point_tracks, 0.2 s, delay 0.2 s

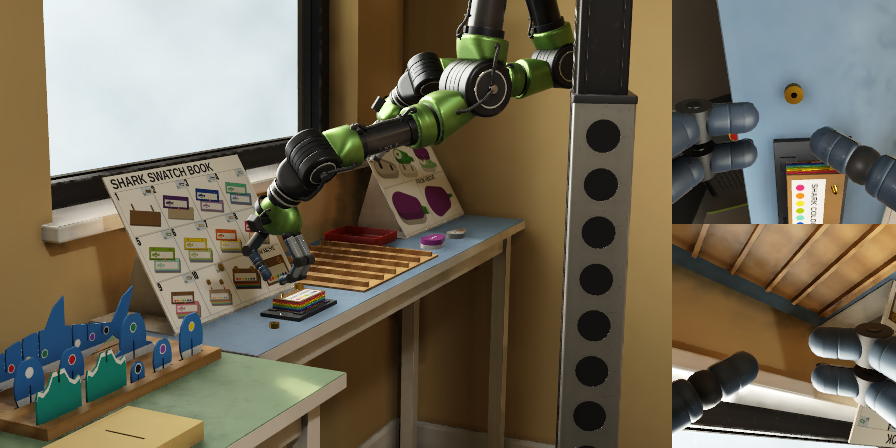R 63 -148 2340, -53 85 9, 21 24 -95, 27, tips 0 -22 129, 12 21 130, -12 22 130. L -104 101 1836, -3 99 16, -82 -11 55, 27, tips 0 23 129, 12 -22 131, -12 -22 131. Base. Camera 1270, 0 -98 -18
0: (391.8, 110.6, 2.329)
1: (360.7, 154.9, 2.362)
2: (365.7, 158.6, 2.317)
3: (0.000, -0.022, 0.129)
4: (0.012, 0.021, 0.130)
5: (-0.012, 0.022, 0.130)
10: (277.0, 213.2, 1.817)
11: (265.1, 279.1, 1.849)
12: (286.5, 283.0, 1.823)
13: (0.000, 0.023, 0.129)
14: (0.012, -0.022, 0.131)
15: (-0.012, -0.022, 0.131)
base: (0.000, 0.000, 0.000)

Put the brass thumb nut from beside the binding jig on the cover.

0: (391.5, 111.0, 2.328)
1: (360.4, 155.2, 2.362)
2: (365.4, 159.0, 2.317)
3: (0.000, -0.023, 0.129)
4: (0.012, 0.022, 0.130)
10: (275.2, 235.0, 1.843)
11: (264.9, 299.3, 1.878)
12: (285.5, 303.6, 1.850)
13: (0.000, 0.023, 0.130)
